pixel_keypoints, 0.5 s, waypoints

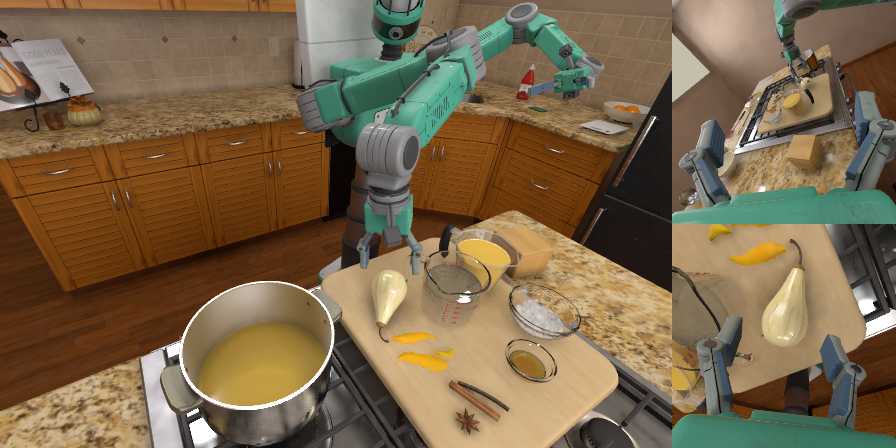R 97 74 615, 9 85 53, -95 -8 29, 79. L 578 -354 885, -71 43 -55, -66 -13 74, 116. Base. Camera 583, 4 -82 -56

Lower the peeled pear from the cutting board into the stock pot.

R551537577577617570527606568 L734283499 B500500500
